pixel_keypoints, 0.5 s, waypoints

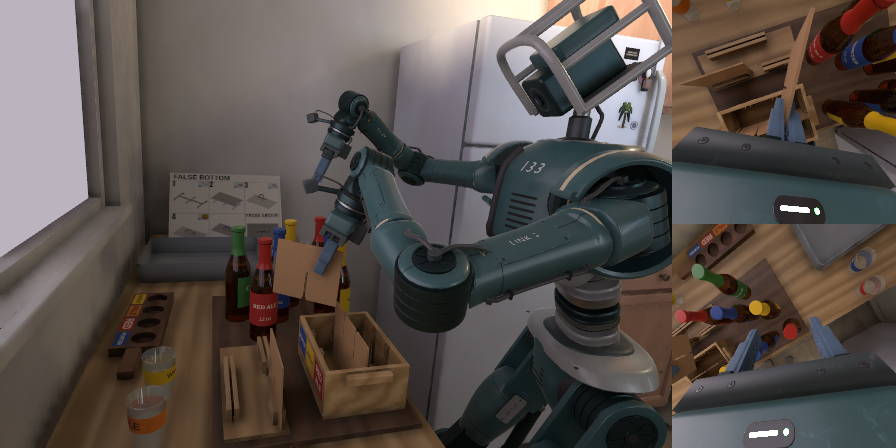R -49 -120 1124, -45 87 22, 8 -21 97, 69. L -27 80 805, -43 85 30, 26 -20 95, 2. Base. Camera 1291, 6 -97 -23

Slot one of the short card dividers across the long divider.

R501369500 L556485551526565517529570525
